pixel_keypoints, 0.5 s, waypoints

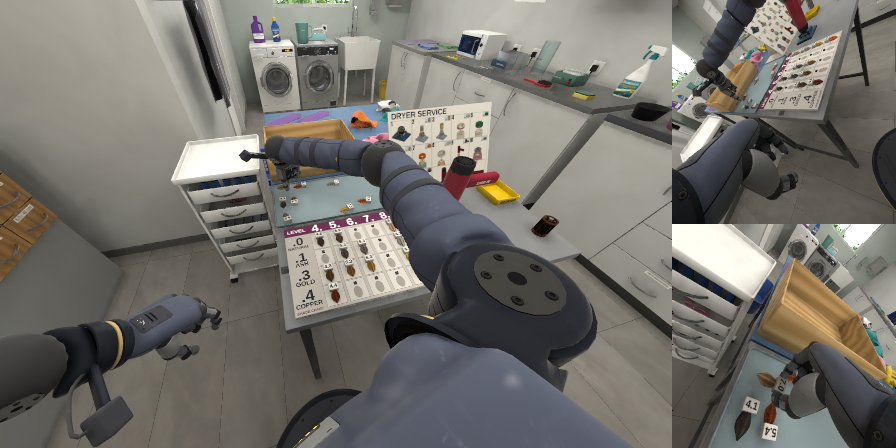R -180 -146 830, 0 69 72, -6 -72 69, 9, tips 15 30 124, 15 64 125, 7 44 71, -10 40 63, -21 39 56. L -243 208 413, 2 66 75, -48 66 -57, 18, tips 15 -23 124, 15 -70 125, 6 -44 75, -10 -40 66, -22 -39 59. Base. Head -43 46. Camera 552, 0 -69 -72

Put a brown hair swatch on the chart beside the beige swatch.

R476408434479454446477451435t501511497i501490497m500500495r500500495l500501496 L331631501361679504375654497t500499500i500500500m500501500r500500499l501500501
